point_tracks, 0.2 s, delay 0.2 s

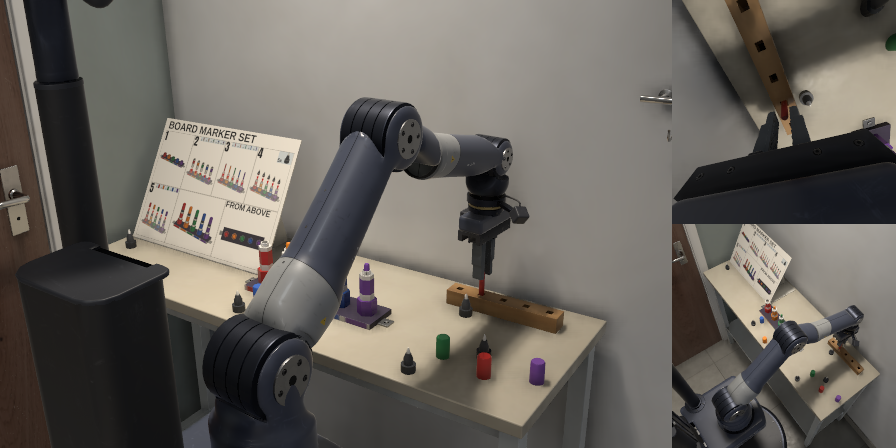R 275 87 1434, 2 93 36, -65 29 -70, 19. Base. Camera 693, -3 -93 -37
0: (484.6, 209.3, 1.390)
1: (486.7, 265.7, 1.447)
2: (476.1, 272.6, 1.420)
base: (0.000, 0.000, 0.000)

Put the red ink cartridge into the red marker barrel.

0: (484.9, 207.4, 1.388)
1: (484.4, 265.7, 1.439)
2: (478.9, 269.2, 1.425)
